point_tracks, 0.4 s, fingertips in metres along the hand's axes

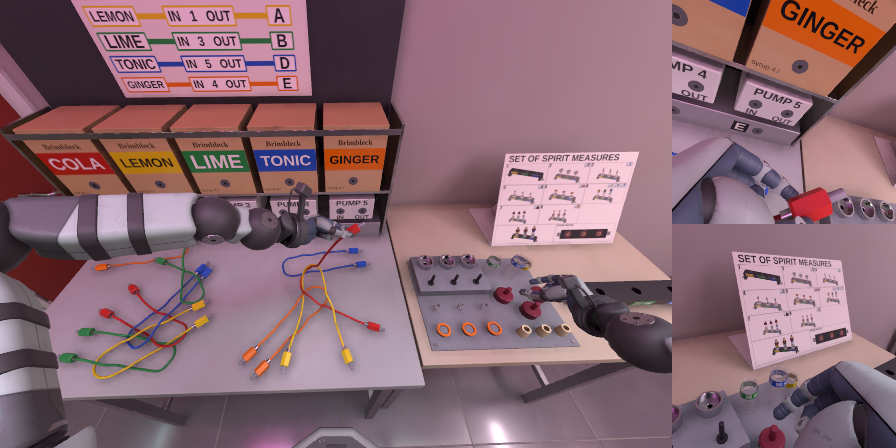R 411 133 519, -37 17 91, 82 -40 41, 16, tips 12 19 104, 13 60 106, 5 37 62, -8 34 56. L 24 17 539, 94 25 23, 17 24 -95, 7, tips 12 -25 104, 13 -51 105, 6 -38 53, -8 -36 47. Base. Head 0 45. Camera 648, 0 -71 -71
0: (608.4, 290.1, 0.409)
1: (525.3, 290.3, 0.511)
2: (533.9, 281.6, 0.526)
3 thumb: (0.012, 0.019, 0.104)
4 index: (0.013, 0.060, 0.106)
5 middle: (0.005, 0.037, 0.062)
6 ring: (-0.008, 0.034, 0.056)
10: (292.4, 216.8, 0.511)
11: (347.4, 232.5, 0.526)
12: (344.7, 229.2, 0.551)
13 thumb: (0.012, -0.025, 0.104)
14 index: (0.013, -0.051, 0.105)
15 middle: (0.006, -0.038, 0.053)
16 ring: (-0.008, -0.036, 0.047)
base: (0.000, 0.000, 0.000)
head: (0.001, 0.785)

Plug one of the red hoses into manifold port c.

0: (608.3, 290.1, 0.409)
1: (525.3, 290.3, 0.511)
2: (533.8, 281.6, 0.526)
4 index: (0.012, 0.059, 0.105)
5 middle: (0.005, 0.037, 0.063)
6 ring: (-0.009, 0.034, 0.056)
10: (267.4, 203.2, 0.452)
11: (332.1, 208.4, 0.470)
12: (329.9, 207.8, 0.489)
13 thumb: (0.016, -0.040, 0.099)
14 index: (0.015, -0.038, 0.101)
16 ring: (-0.008, -0.037, 0.046)
